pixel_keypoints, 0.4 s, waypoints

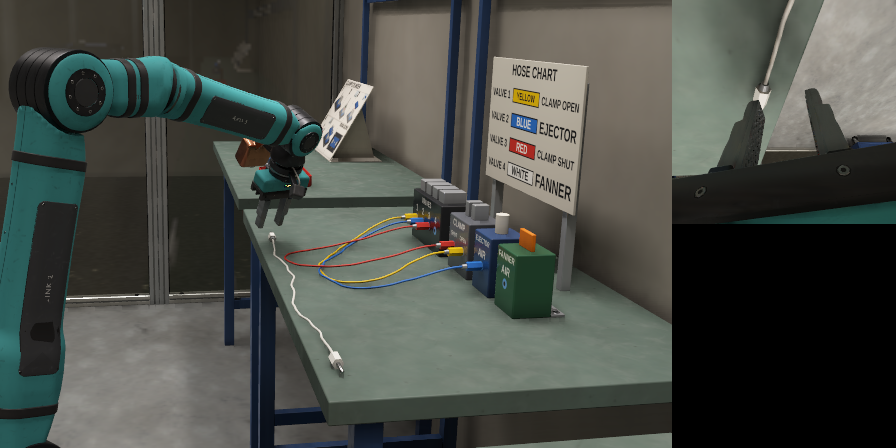R -143 -8 1811, -28 80 53, -80 11 -59, 38. Camera 463, 3 -97 -23

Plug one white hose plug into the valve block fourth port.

R443427512447493512423495519
